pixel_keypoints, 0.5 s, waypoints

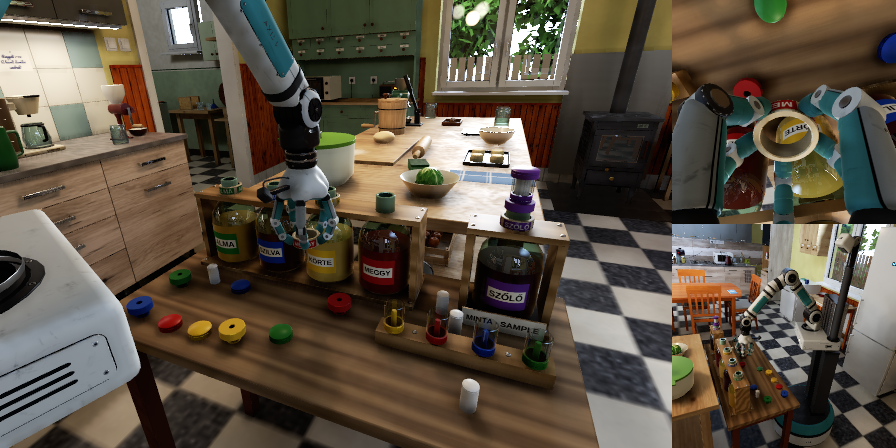R -61 25 745, 3 91 40, 4 -40 91, 50, tips 0 -31 145, 32 -9 146, 20 28 145, -20 26 145, -29 -10 145. Base. Camera 491, -3 -92 -40

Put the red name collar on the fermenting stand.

R536325495532421506539411484t500539472i448515454m468456455r532458455l547516457
